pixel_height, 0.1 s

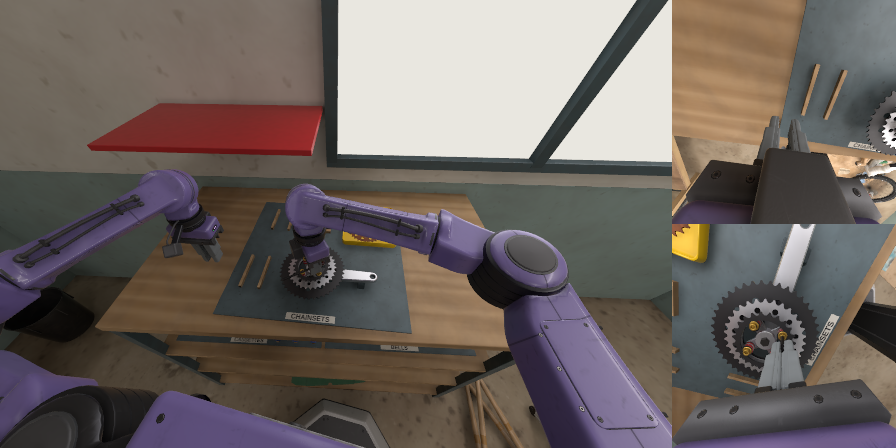R -55 488 320, 0 100 1, 43 0 -90, 4. L -320 474 348, 0 100 0, 100 0 -9, 16. Base. Head 13 46. Camera 597, 0 72 70, 100 0 0

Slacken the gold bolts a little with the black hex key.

R314267105500489500496 L212254123 B500500500 E500500
